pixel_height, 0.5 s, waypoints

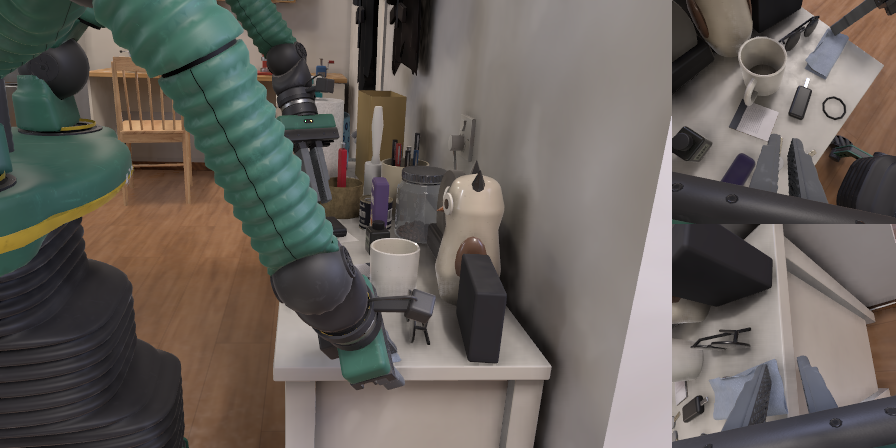R 78 392 639, 36 72 60, 18 58 -80, 32. L -21 265 971, 26 86 -44, -86 -1 -51, 12. Base. Camera 397, 1 31 95, 100 -3 0

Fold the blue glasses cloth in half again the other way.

R390365006499500500488 L319195132
